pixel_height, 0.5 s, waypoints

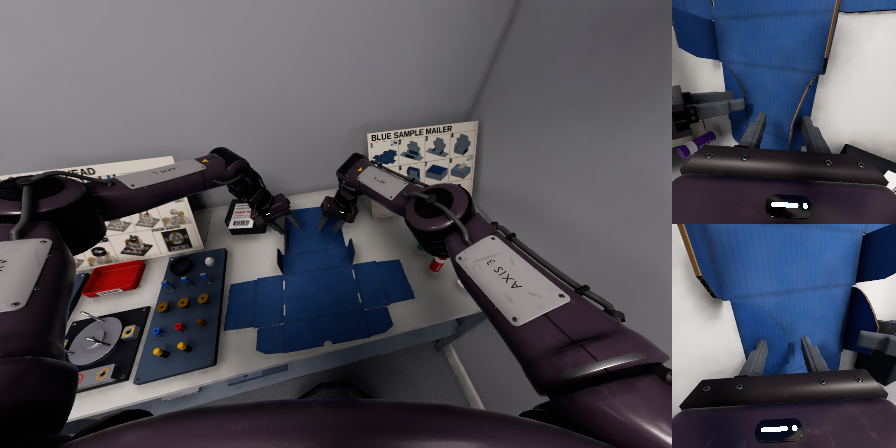R -27 598 502, -41 91 -7, -90 -41 -15, 48. L -155 564 478, 41 91 7, -90 41 -15, 50. Base. Head 0 49. Camera 627, 0 75 66, 100 0 0

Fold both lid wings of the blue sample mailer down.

R327229020500500501502 L297231033500500500499 B500500500 E500500
